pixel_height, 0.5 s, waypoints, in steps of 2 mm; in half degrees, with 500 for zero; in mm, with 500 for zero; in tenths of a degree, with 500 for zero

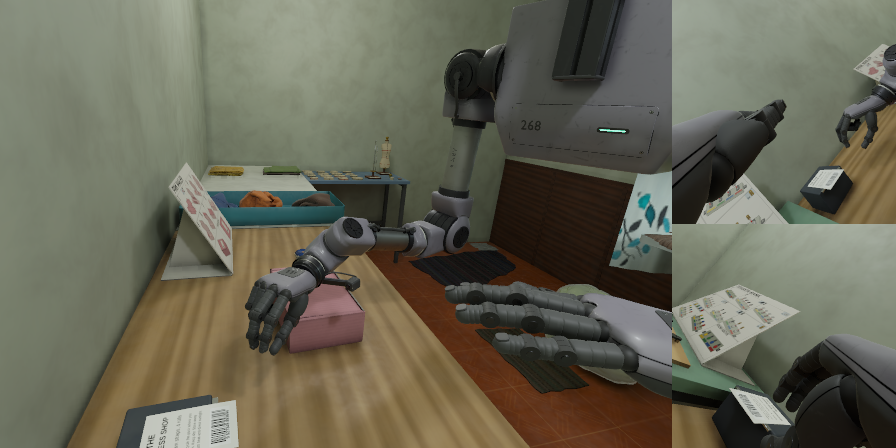R -85 352 466, -30 75 -58, -34 -66 -67, 31, tips 15 24 124, 23 70 125, 5 70 125, -11 40 66, -27 38 60. L 181 215 243, -54 82 20, 77 57 -29, 28, tips 55 -104 74, 30 -140 101, 5 -153 102, -20 -145 98, -44 -123 85. Base. Camera 1256, 2 31 95, 100 -6 0

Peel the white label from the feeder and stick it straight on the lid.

R239393431488500506500t500500500i500499500m500501500r500500501l500500500 L533387521500500500499i501498497r500499500l500499499 B500500500
